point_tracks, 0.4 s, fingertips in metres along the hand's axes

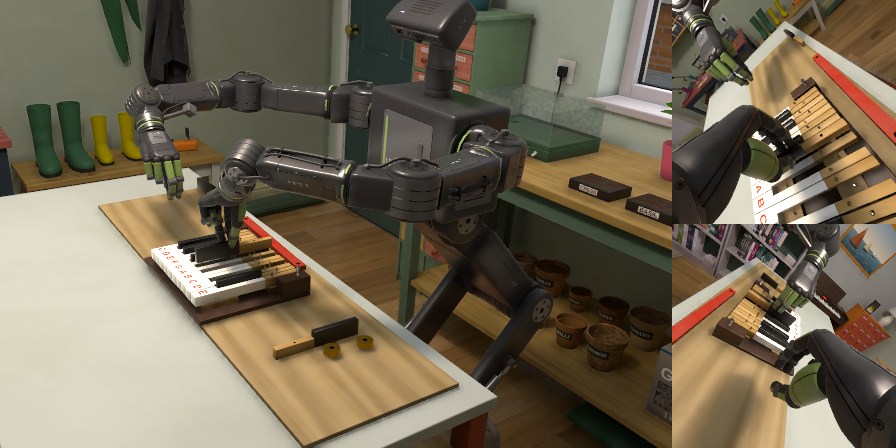R -362 -71 1535, 7 97 23, 46 17 -87, 19, tips 15 30 124, 24 63 125, 7 64 125, -10 40 66, -22 39 59. L -212 29 1381, -6 91 40, 54 37 -76, 7, tips 16 -35 124, 24 -57 125, 6 -58 125, -10 -43 56, -22 -42 51. Base. Camera 675, 4 -92 -40
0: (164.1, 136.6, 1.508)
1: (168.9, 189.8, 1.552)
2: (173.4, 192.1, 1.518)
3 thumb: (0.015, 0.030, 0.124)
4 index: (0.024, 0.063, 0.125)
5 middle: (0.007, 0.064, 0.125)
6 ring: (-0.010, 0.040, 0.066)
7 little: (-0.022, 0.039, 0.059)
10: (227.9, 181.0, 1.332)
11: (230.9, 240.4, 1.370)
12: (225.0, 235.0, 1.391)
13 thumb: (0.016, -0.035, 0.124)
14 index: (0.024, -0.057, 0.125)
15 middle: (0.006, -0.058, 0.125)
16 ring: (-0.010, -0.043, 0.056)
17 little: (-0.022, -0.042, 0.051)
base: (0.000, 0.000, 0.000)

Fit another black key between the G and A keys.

0: (164.0, 136.6, 1.508)
1: (168.8, 189.8, 1.552)
2: (173.3, 192.1, 1.518)
3 thumb: (0.016, 0.030, 0.124)
5 middle: (0.007, 0.063, 0.125)
7 little: (-0.021, 0.039, 0.059)
10: (227.7, 184.2, 1.335)
11: (229.9, 242.6, 1.376)
12: (225.7, 238.7, 1.391)
13 thumb: (0.017, -0.047, 0.120)
14 index: (0.022, -0.052, 0.123)
15 middle: (0.006, -0.052, 0.122)
17 little: (-0.021, -0.041, 0.052)
